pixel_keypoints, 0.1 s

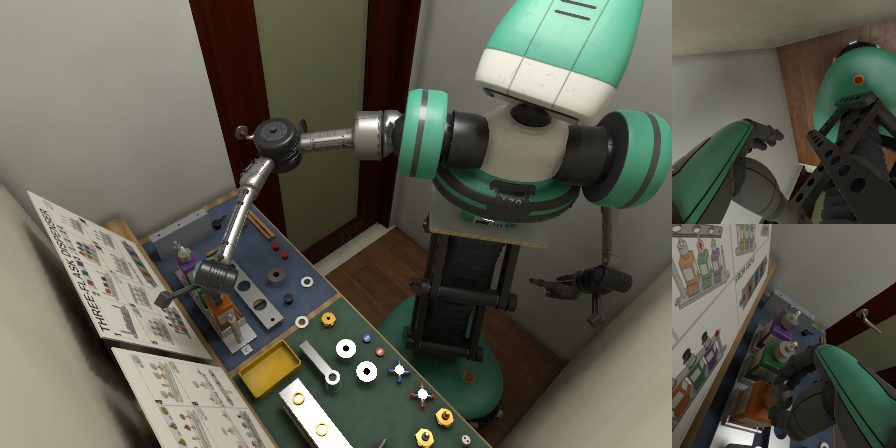R -281 162 970, 1 65 76, -48 -66 58, 23, tips 15 26 124, 24 63 126, 5 64 125, -10 43 56, -22 41 51. L 585 179 1183, -66 -1 75, -70 -38 -61, 96, tips 15 12 123, 21 -106 124, 4 -106 125, -13 -107 122, -28 -104 102. Base. Camera 1846, 0 -66 -76

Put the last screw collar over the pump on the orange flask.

R366557500381609504377595496t500499500i500501500m500501500r500500500l500500500 L751601500 B500500500
